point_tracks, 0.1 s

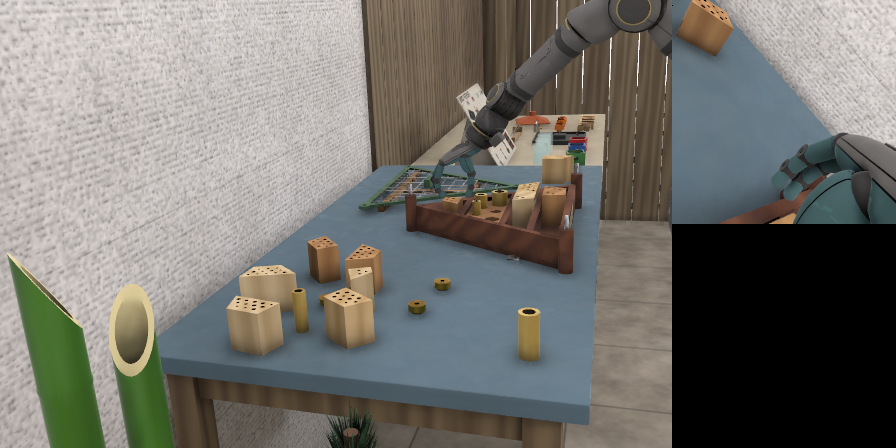R 253 -68 1508, 7 96 29, -95 -2 32, 43, tips 13 11 104, 20 67 105, 5 66 105. Base. Camera 491, -8 -96 -28
0: (452.4, 135.4, 1.474)
1: (468.8, 191.4, 1.498)
2: (439.2, 191.1, 1.518)
3: (0.013, 0.011, 0.104)
4: (0.020, 0.067, 0.105)
5: (0.005, 0.066, 0.105)
base: (0.000, 0.000, 0.000)

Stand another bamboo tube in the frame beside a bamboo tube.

0: (461.0, 141.1, 1.391)
1: (478.2, 200.1, 1.417)
2: (446.5, 200.2, 1.434)
3: (0.012, 0.012, 0.104)
